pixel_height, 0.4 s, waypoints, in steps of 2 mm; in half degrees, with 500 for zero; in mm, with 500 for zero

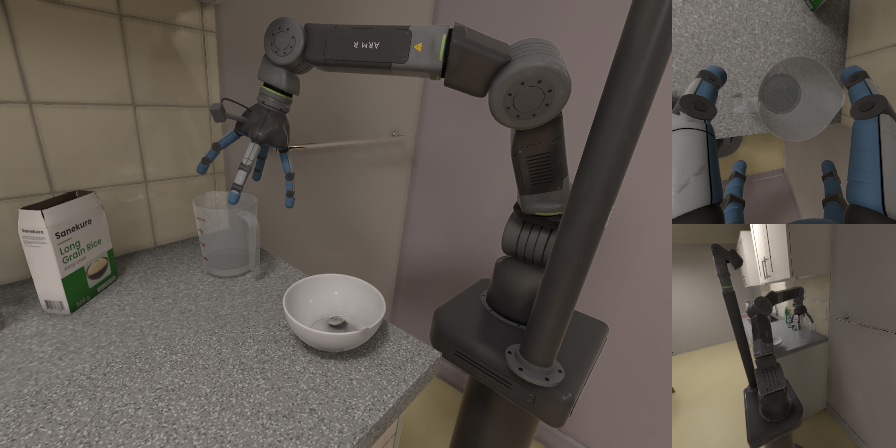R -160 164 609, -33 94 -1, 0 1 100, 150, tips 0 -86 146, 86 0 147, 0 86 147, -86 0 147. Camera 1253, 2 36 93, 100 -6 0

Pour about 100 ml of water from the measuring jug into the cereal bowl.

R244183545501497501500i499500500m500500500r500500500
